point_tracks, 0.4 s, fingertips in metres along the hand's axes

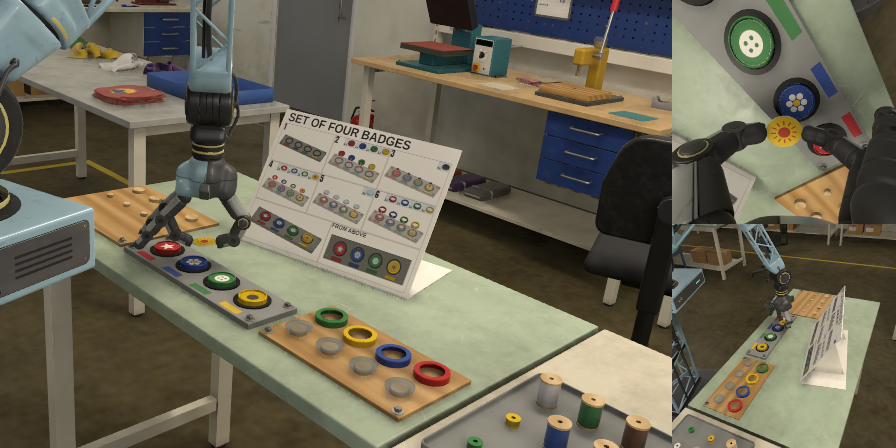R -254 39 1512, -9 93 35, -99 -7 -8, 42, tips 0 -33 158, 30 118 163, 0 32 160, -30 119 162. Camera 615, 9 -94 -34
0: (205.7, 184.2, 1.471)
1: (219.6, 244.3, 1.515)
2: (187.4, 242.2, 1.510)
3 thumb: (0.000, -0.033, 0.158)
4 index: (0.030, 0.118, 0.163)
5 middle: (0.000, 0.032, 0.160)
6 ring: (-0.030, 0.119, 0.162)

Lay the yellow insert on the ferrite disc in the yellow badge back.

0: (230.8, 201.3, 1.391)
1: (243.9, 264.0, 1.436)
2: (211.4, 262.5, 1.429)
3 thumb: (0.000, -0.032, 0.158)
5 middle: (0.000, 0.030, 0.160)
6 ring: (-0.030, 0.118, 0.162)
